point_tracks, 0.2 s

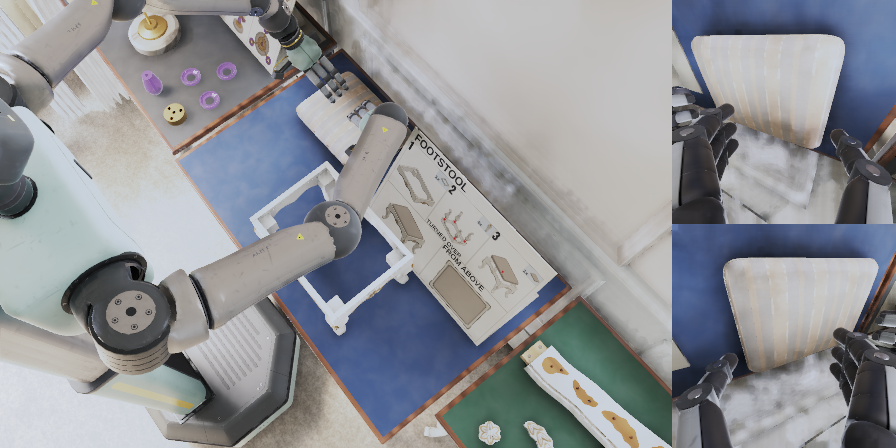R 98 -229 1462, -3 -10 99, -66 -75 -9, 110, tips 0 -64 145, 23 63 147, 0 63 147, -23 63 147. L -27 -368 1526, 50 49 72, -46 -55 70, 110, tips 0 65 145, 23 -64 147, 0 -63 147, -23 -63 147. Base. Camera 1379, -7 -37 -93
0: (379.4, 127.5, 1.342)
1: (391.6, 150.4, 1.468)
2: (357.2, 110.6, 1.456)
3: (0.000, -0.064, 0.145)
4: (0.023, 0.063, 0.147)
5: (0.000, 0.063, 0.147)
6: (-0.023, 0.063, 0.147)
10: (299.4, 48.2, 1.440)
11: (313.5, 71.3, 1.572)
12: (336.3, 90.5, 1.481)
13: (0.000, 0.065, 0.145)
14: (0.023, -0.064, 0.147)
15: (0.000, -0.063, 0.147)
16: (-0.023, -0.063, 0.147)
base: (0.000, 0.000, 0.000)

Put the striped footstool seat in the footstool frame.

0: (379.3, 129.3, 1.347)
1: (391.9, 152.0, 1.472)
2: (357.4, 112.0, 1.460)
3: (0.000, -0.065, 0.145)
10: (299.4, 48.2, 1.440)
11: (313.5, 71.3, 1.571)
12: (336.3, 90.5, 1.481)
14: (0.023, -0.063, 0.147)
